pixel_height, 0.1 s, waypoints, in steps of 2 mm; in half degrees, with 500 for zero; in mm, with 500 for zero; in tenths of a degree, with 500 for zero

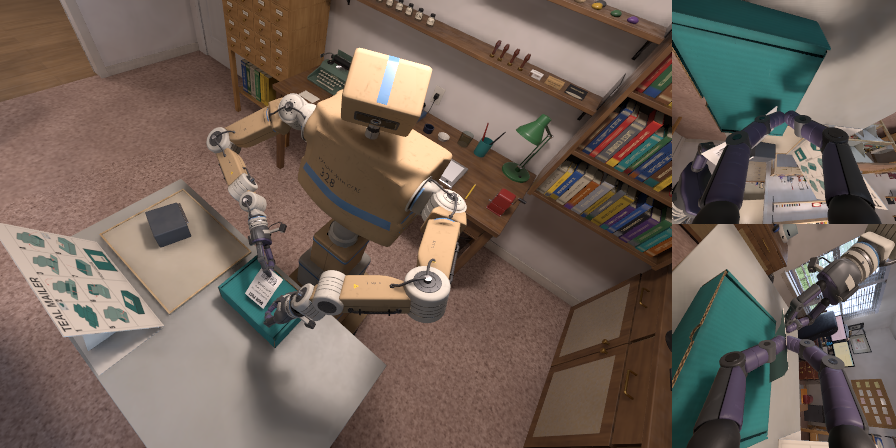R -72 864 438, 33 28 -90, -31 -87 -39, 0, tips 0 -4 143, 0 6 144. L -56 892 330, -45 87 21, -42 0 -91, 0, tips 0 8 145, 0 -6 146. Base. Camera 1932, 12 79 59, 99 -15 0

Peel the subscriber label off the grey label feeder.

R266275529499501501500t500518489i500468478 L269309519501501500500t500497499i500504499 B500500500
